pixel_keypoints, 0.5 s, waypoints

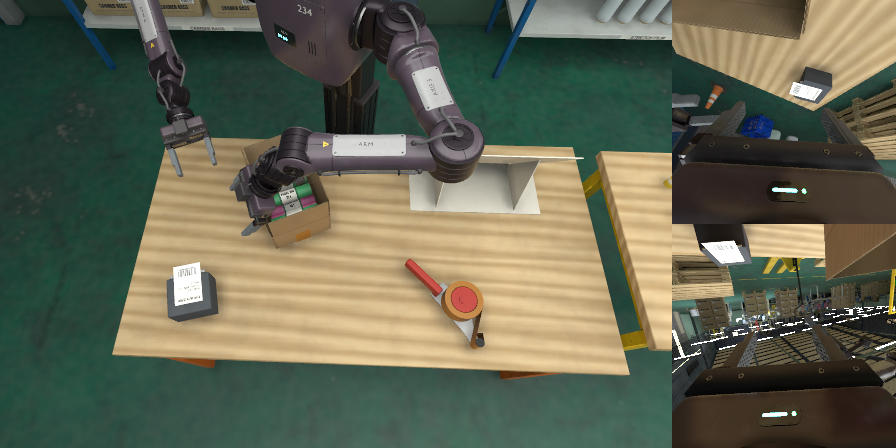R -362 -150 1016, 35 93 -13, 94 -34 9, 80. L -231 -36 950, -56 39 73, 30 92 -26, 110. Base. Camera 1153, -1 -41 -91

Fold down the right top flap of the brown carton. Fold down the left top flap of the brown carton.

R349347499344418498381399499 L428438499413509499401437499 B397536506
